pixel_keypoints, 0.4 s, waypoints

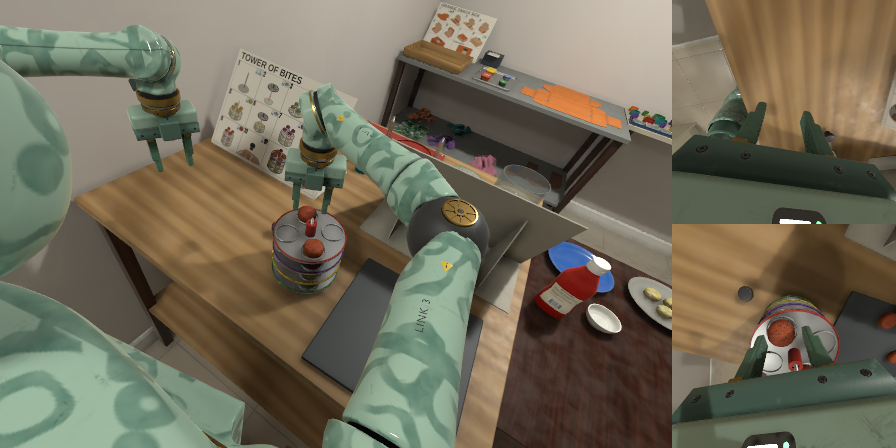R -54 -39 662, -16 70 70, 99 13 10, 49. L -342 -132 661, -17 69 70, 82 -30 49, 49. Base. Camera 605, 16 -70 -70

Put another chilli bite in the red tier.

R524407490495472497528484485 L326325499 B500500500
